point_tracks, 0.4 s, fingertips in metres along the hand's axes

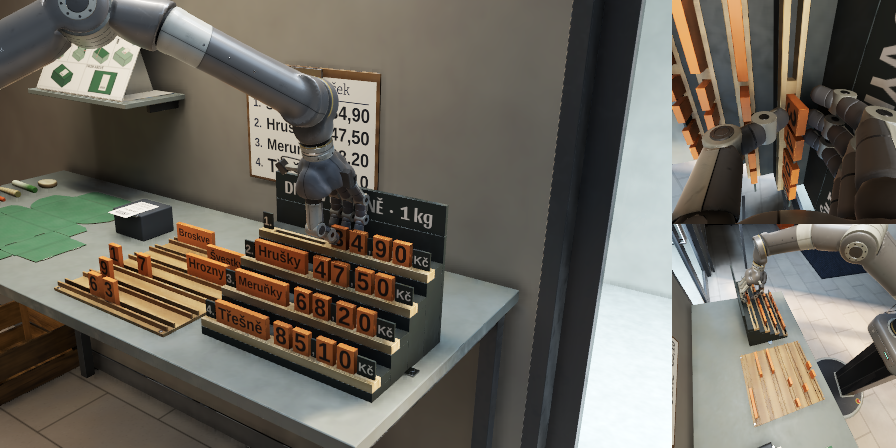R -3 19 1299, 16 82 54, 56 -53 63, 20, tips 0 -7 172, 30 39 178, 0 37 178, -30 37 178. Camera 1517, 0 -94 -34
0: (322.8, 179.5, 1.234)
1: (327.4, 238.1, 1.287)
2: (339.0, 227.1, 1.312)
3 thumb: (0.000, -0.007, 0.172)
4 index: (0.030, 0.039, 0.178)
5 middle: (0.000, 0.037, 0.178)
6 ring: (-0.030, 0.037, 0.178)

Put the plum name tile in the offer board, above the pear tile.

0: (321.5, 153.0, 1.218)
1: (326.1, 213.5, 1.271)
2: (338.0, 202.7, 1.296)
4 index: (0.030, 0.038, 0.178)
